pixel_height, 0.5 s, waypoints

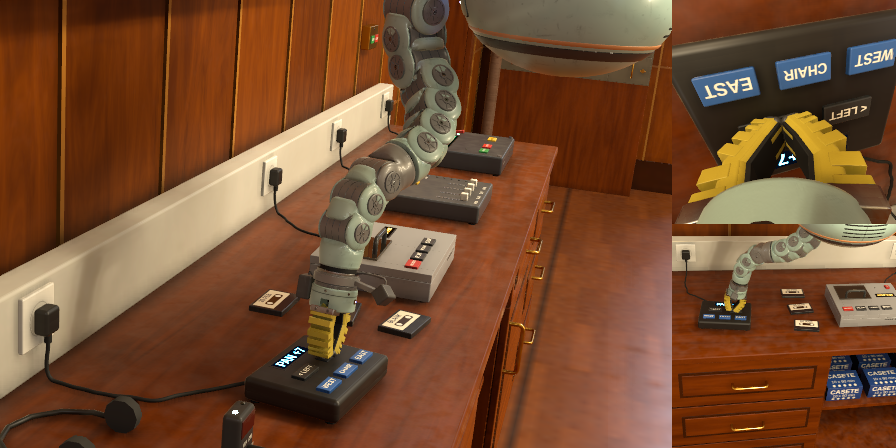R 35 604 1417, -8 98 -19, -39 -21 -90, 0. Camera 659, 2 28 96, 100 -9 0

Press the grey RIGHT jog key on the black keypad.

R328316105500500500540
